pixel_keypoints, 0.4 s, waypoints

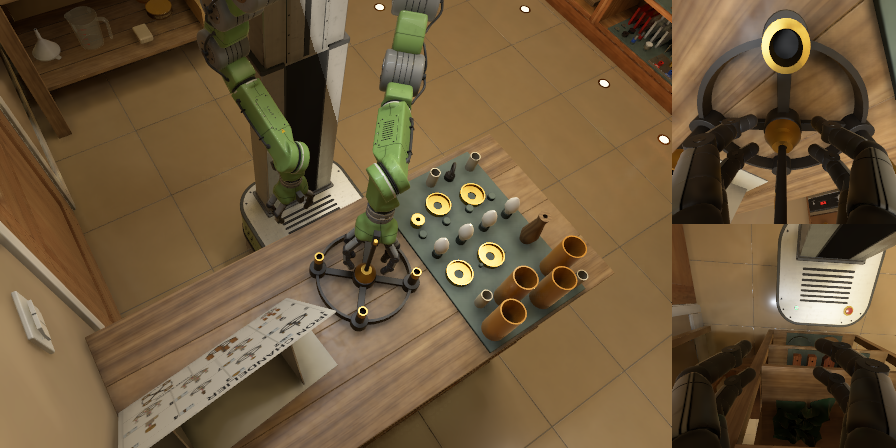R -132 -46 1527, -8 48 88, 80 -50 35, 70, tips 18 -43 147, 18 43 147, -18 43 147, -18 -43 147. L 75 87 1230, -12 71 69, 99 15 1, 59, tips 18 37 147, 18 -37 147, -18 -38 146, -18 38 146. Base. Camera 2029, 8 -47 -88

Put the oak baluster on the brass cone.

R454441500440487499467463501t500500500i500500500m500500500r500500500 L569461471569519476546514476t500489499i500512499m500512499r500488499 B500500500
